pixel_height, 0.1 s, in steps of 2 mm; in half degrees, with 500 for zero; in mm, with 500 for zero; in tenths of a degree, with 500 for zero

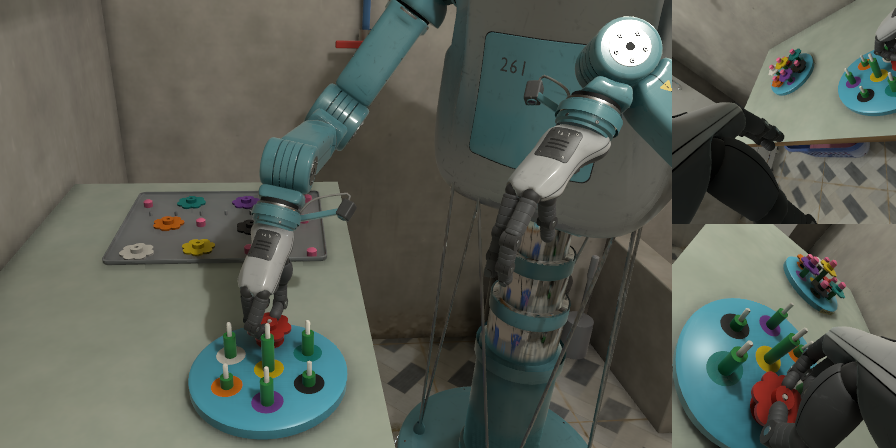R -80 470 625, 0 100 1, -37 1 -93, 8, tips 17 31 107, 18 62 108, 6 45 63. L 214 299 548, 0 100 0, 69 0 72, 96, tips 15 12 123, 21 -106 124, 4 -106 125. Base. Camera 1290, 1 44 90, 100 -2 0

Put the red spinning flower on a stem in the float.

R267330408500500500492t499505498i501494497m500500500 L523249495 B500500500
